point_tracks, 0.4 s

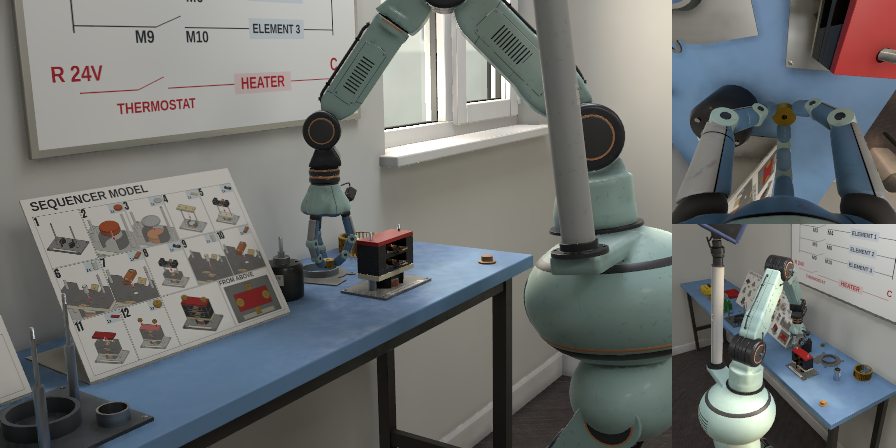R -17 68 1576, 3 98 19, 45 15 -88, 22, tips 0 -18 146, 17 10 146, -17 9 146. Base. Camera 445, -4 -98 -19
0: (324.3, 197.1, 1.553)
1: (321.9, 255.8, 1.594)
2: (331.3, 259.9, 1.557)
3: (0.000, -0.018, 0.146)
4: (0.017, 0.010, 0.146)
5: (-0.017, 0.009, 0.146)
base: (0.000, 0.000, 0.000)

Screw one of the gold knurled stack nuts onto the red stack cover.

0: (350.1, 157.1, 1.577)
1: (347.7, 216.8, 1.610)
2: (356.7, 218.4, 1.589)
3: (0.000, -0.012, 0.143)
4: (0.006, 0.004, 0.141)
5: (-0.006, 0.004, 0.141)
